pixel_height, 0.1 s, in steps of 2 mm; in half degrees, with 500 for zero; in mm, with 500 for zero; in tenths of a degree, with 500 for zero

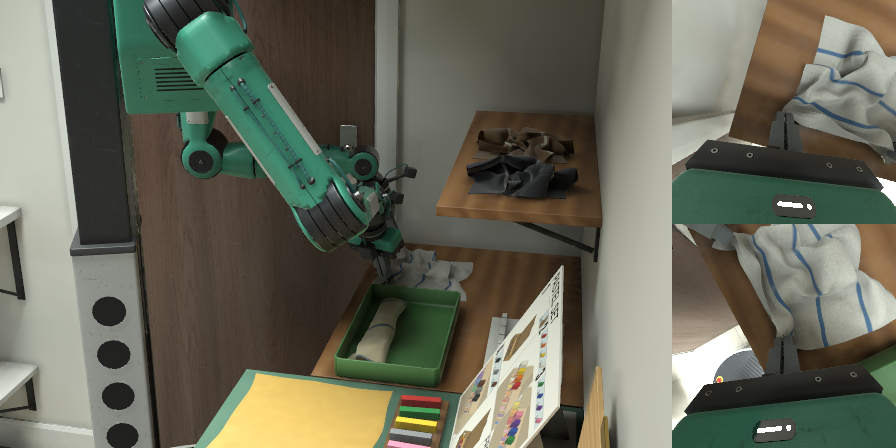R 98 794 1813, 23 91 35, 84 0 -54, 2. L 139 795 1992, 39 92 -5, -10 -1 -99, 2. Base. Camera 1629, 0 35 94, 100 1 0

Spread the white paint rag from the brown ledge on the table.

R381273414499498501498 L395243413500501501498 B500500500
